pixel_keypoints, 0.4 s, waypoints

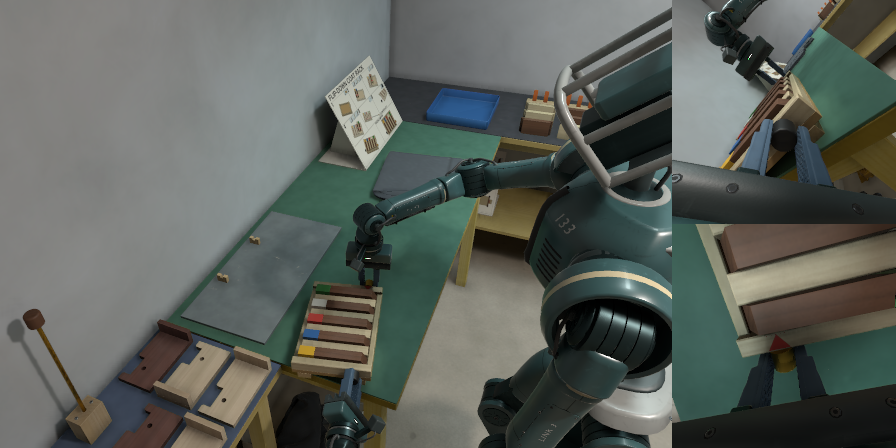R 86 155 1353, 4 80 60, -98 -7 16, 24. L 37 336 1127, 16 -60 78, 46 75 48, 25. Base. Camera 989, -3 -80 -60

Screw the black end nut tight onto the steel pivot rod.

R532534499535589500528588497 L507808496518737491514728502
